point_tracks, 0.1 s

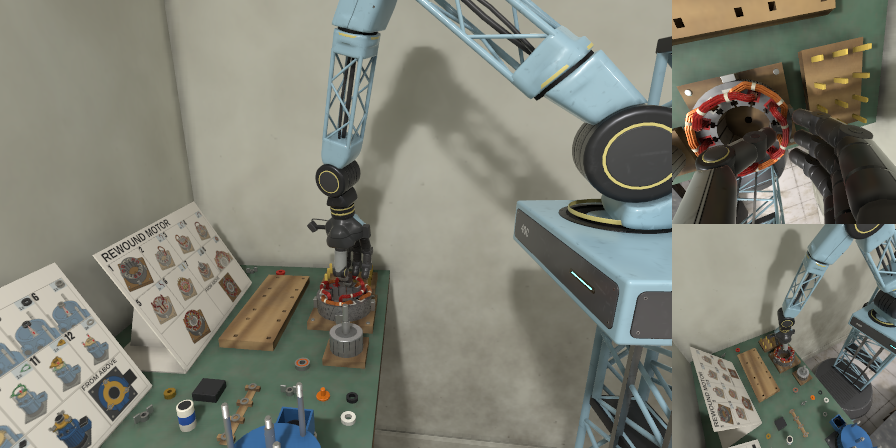R 41 133 1043, 13 89 44, 41 -46 79, 22, tips 0 -22 176, 30 19 178, 0 23 178, -30 19 178. Base. Camera 1292, -4 -95 -30
0: (345.1, 233.6, 0.989)
1: (347.3, 277.8, 1.026)
2: (353.4, 268.9, 1.060)
3: (0.000, -0.022, 0.176)
4: (0.030, 0.019, 0.178)
5: (0.000, 0.023, 0.178)
6: (-0.030, 0.019, 0.178)
base: (0.000, 0.000, 0.000)

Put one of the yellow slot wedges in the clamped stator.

0: (345.1, 233.6, 0.989)
1: (347.4, 277.6, 1.027)
2: (353.3, 269.0, 1.059)
3: (0.000, -0.023, 0.176)
4: (0.030, 0.020, 0.178)
5: (0.000, 0.021, 0.178)
6: (-0.030, 0.020, 0.178)
